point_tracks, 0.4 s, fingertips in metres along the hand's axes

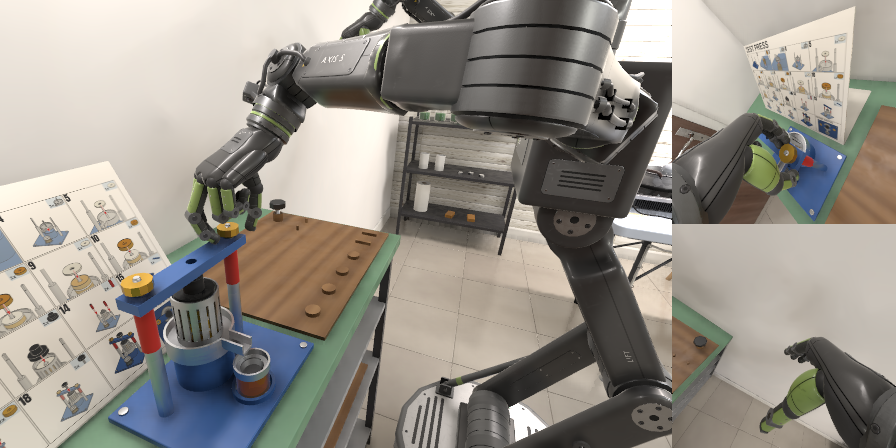R 51 -444 1000, -4 91 41, -93 -18 32, 96, tips 15 -12 123, 21 106 124, 4 106 125, -13 107 122, -28 104 102. L -147 4 496, -3 91 41, 78 -23 58, 41, tips 15 -19 124, 23 -74 125, 6 -75 125, -10 -40 66, -21 -39 60. Base. Camera 416, 4 -91 -41
0: (355.4, 16.7, 0.951)
1: (372.7, 66.4, 0.981)
2: (333.8, 64.9, 1.018)
3 thumb: (0.015, -0.012, 0.123)
4 index: (0.021, 0.106, 0.124)
5 middle: (0.004, 0.106, 0.125)
6 ring: (-0.013, 0.107, 0.122)
7 little: (-0.028, 0.104, 0.102)
10: (221.7, 139.6, 0.447)
11: (250.1, 221.0, 0.514)
12: (208.7, 231.4, 0.478)
13 thumb: (0.015, -0.019, 0.124)
14 index: (0.023, -0.074, 0.125)
15 middle: (0.006, -0.075, 0.125)
16 ring: (-0.010, -0.040, 0.066)
17 little: (-0.021, -0.039, 0.060)
base: (0.000, 0.000, 0.000)

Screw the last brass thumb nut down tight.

0: (355.2, 16.8, 0.951)
1: (372.5, 66.4, 0.981)
2: (333.7, 64.9, 1.018)
10: (221.3, 139.9, 0.447)
11: (247.1, 222.0, 0.511)
12: (211.7, 230.9, 0.481)
13 thumb: (0.015, -0.023, 0.124)
14 index: (0.023, -0.070, 0.125)
15 middle: (0.006, -0.070, 0.125)
17 little: (-0.022, -0.039, 0.059)
